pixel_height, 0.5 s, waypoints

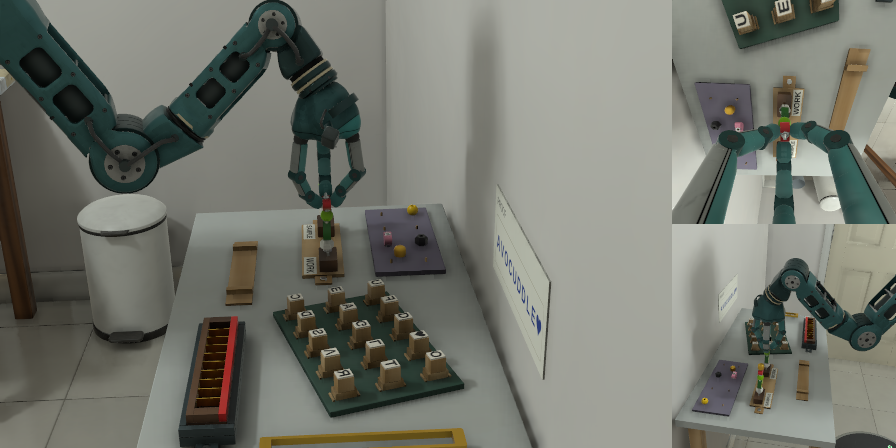R -27 488 1227, -2 100 5, -90 -4 43, 13, tips 0 -13 153, 14 8 153, -13 7 152. Base. Camera 601, -1 40 92, 100 3 0

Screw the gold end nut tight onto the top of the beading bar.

R326194113500500500517t500490500i506504500m494504500 B500500500
